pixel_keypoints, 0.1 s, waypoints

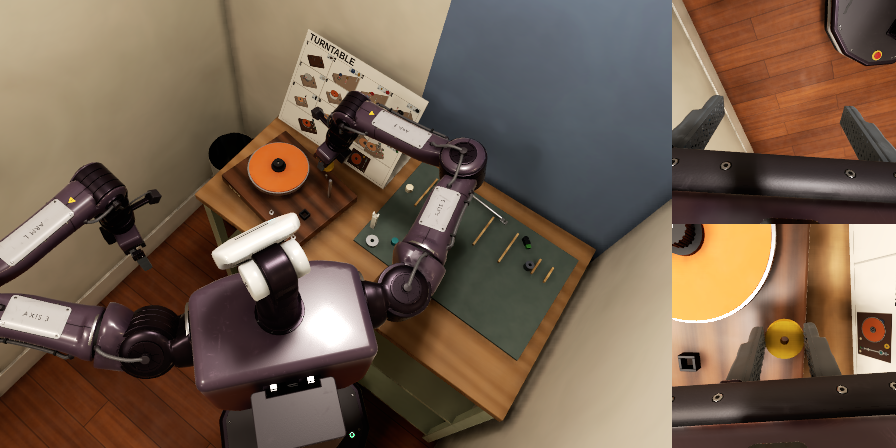R -26 -176 1413, -25 31 92, 65 -65 39, 36. L -474 51 1193, -6 47 88, 54 76 -37, 110. Base. Camera 1293, 6 -47 -88

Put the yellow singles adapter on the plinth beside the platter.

R500382510484418511495403508 L285495500 B500500500
